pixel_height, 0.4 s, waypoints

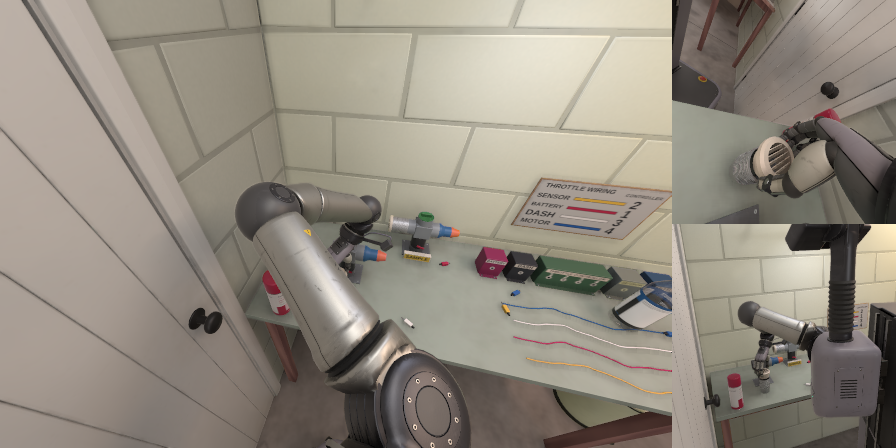R 2 534 394, 0 100 0, -83 0 -56, 50, tips 12 7 104, 18 70 106, 4 71 105, -11 64 102. Base. Head -57 41. Camera 642, 0 66 75, 100 0 0

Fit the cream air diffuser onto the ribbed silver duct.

R336277098500500501485t504539490i499477496m501485497r500496499 B500500500
